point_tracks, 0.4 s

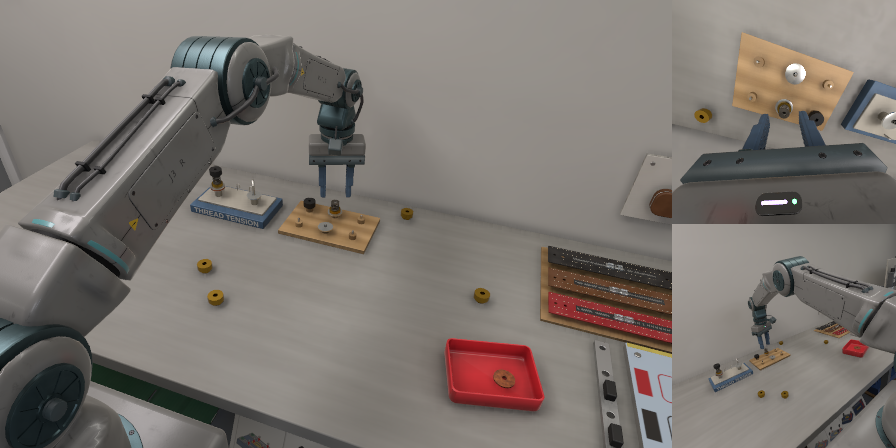R -1 -71 1019, -2 82 58, -100 1 -5, 42. Base. Camera 1435, 3 -81 -58
0: (335.9, 137.5, 0.950)
1: (349.3, 189.4, 1.021)
2: (320.0, 189.6, 1.018)
base: (0.000, 0.000, 0.000)

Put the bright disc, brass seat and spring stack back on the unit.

0: (336.0, 139.0, 0.952)
1: (349.4, 190.6, 1.023)
2: (320.2, 190.9, 1.020)
